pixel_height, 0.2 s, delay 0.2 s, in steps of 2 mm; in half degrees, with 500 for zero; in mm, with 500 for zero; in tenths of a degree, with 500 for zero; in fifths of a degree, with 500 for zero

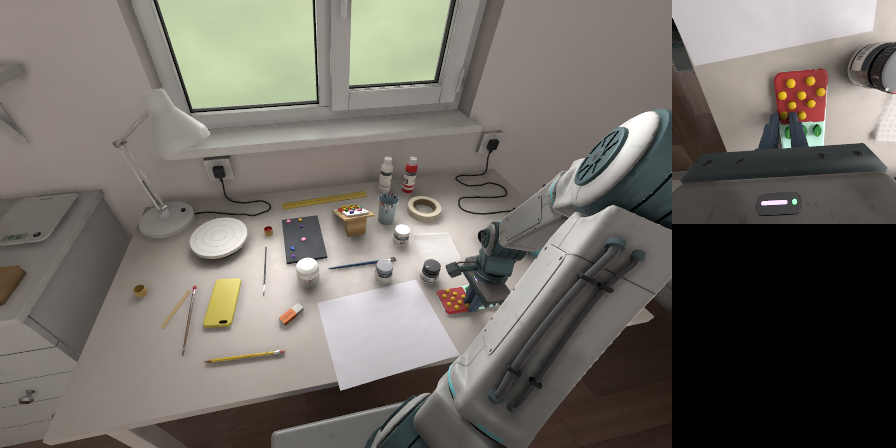R 338 650 418, 0 100 0, -19 0 98, 14. Base. Head -11 42. Camera 1421, 0 67 74, 100 0 0

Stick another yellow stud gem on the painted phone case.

R471301390500500500499 B500500500
